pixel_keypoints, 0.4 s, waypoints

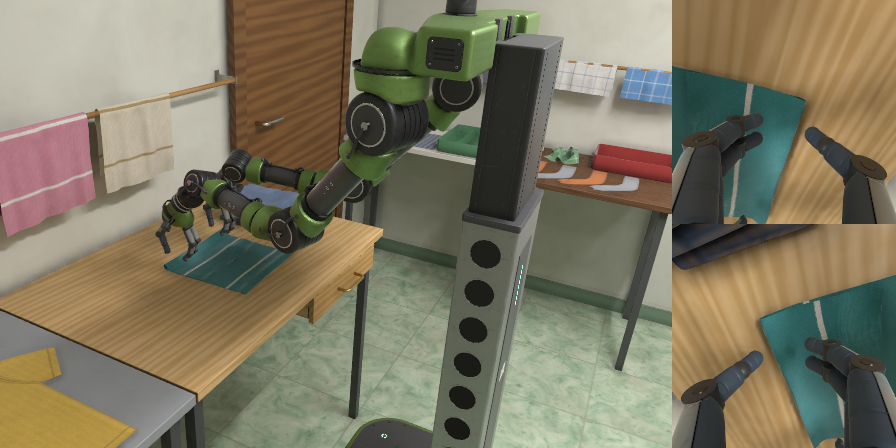R -364 6 1855, -12 89 45, 77 37 -52, 45, tips 0 -32 146, 12 30 147, -12 31 147. L -446 77 1687, -13 89 44, -95 -24 20, 45, tips 0 32 146, 12 -31 147, -12 -31 147. Base. Camera 1631, 5 -91 -41

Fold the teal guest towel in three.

R381458508374506506388515505t500500500i500500500m500500500 L339491508330545507352552505t500500500i500500500m500500500 B500500500
